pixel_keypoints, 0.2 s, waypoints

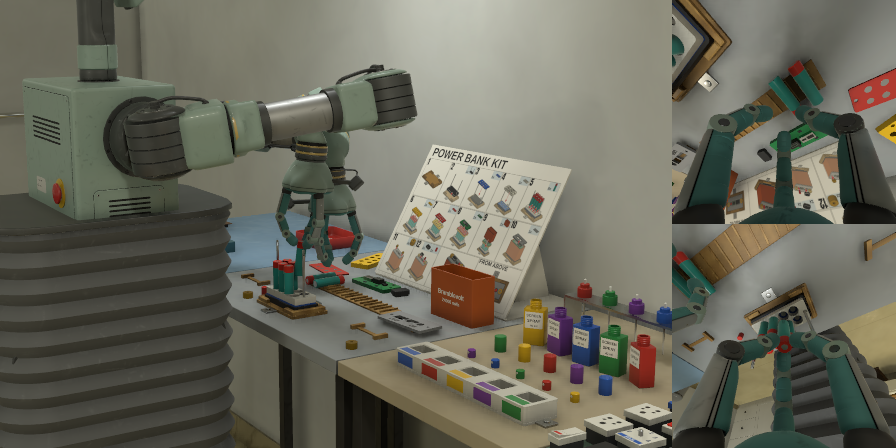R -62 29 2081, -10 98 15, -44 10 -89, 14, tips 0 -14 147, 13 8 147, -14 7 146. L -3 67 2232, 4 99 14, -41 -11 91, 31, tips 0 24 147, 20 -12 147, -20 -12 147. Base. Camera 577, -1 -98 -20

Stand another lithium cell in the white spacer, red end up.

R471447503467540500462542505t500504498i495496498m505497498 L498470499491553503505561502t500499501i500500500m499500500 B500500500
